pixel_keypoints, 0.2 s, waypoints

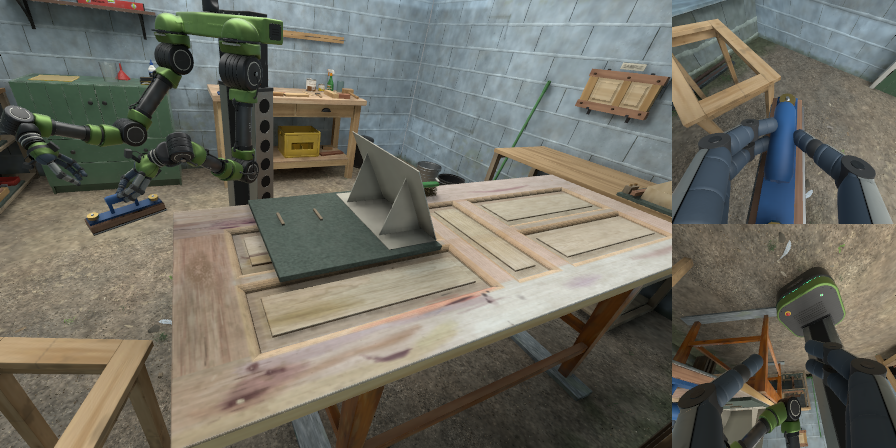R -928 -164 1111, 44 63 64, -40 -50 77, 46, tips 0 -32 145, 12 31 147, -12 31 147. L -679 -95 982, -57 80 -20, -75 -41 51, 18, tips 0 17 144, 12 -15 145, -12 -20 146. Base. Camera 1373, 10 -86 -51

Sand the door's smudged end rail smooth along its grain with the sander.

R208392500241436500245425500t500501500i500501500m500499499 L330408464309457439315460454t500478490i500515494m500527486 B500500500
